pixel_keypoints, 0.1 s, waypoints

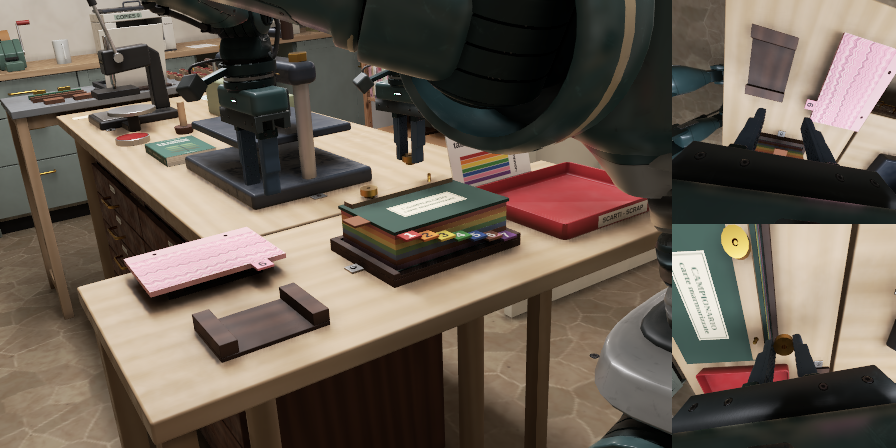R 126 -120 1147, 7 93 36, -65 -23 72, 25. L -97 -57 871, 8 94 35, -52 -26 81, 50. Base. Camera 423, -8 -93 -35

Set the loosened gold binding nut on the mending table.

R565292509570399508566392509 L414294499414425500437442499 B500500499
